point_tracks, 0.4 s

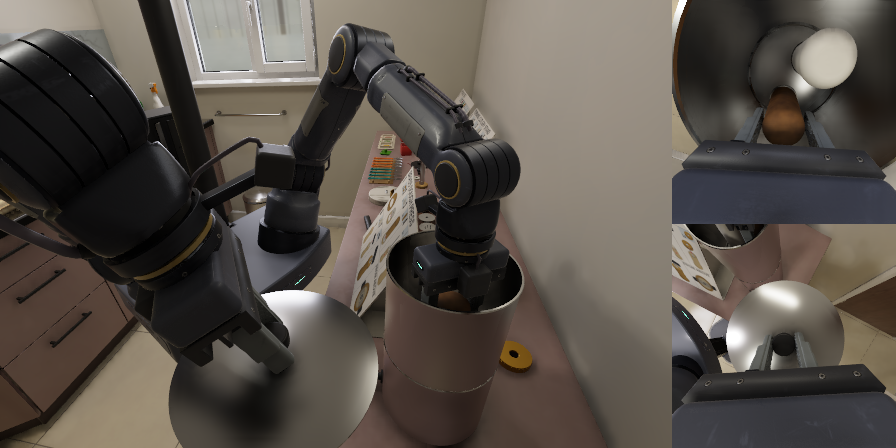R -57 105 300, 40 70 59, 36 47 -81, 31. L 167 133 484, 5 85 52, 97 -17 18, 57. Base. Camera 1445, -5 -85 -52
0: (183.3, 252.8, 0.229)
1: (266.5, 319.0, 0.320)
2: (278.0, 361.3, 0.280)
10: (460.5, 247.6, 0.422)
11: (472.4, 308.4, 0.491)
12: (424.3, 320.0, 0.477)
base: (0.000, 0.000, 0.000)

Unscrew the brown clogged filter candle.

0: (182.9, 252.3, 0.229)
1: (269.3, 330.4, 0.308)
2: (273.9, 347.0, 0.292)
10: (460.6, 247.4, 0.421)
11: (475.8, 326.0, 0.463)
12: (424.0, 303.0, 0.505)
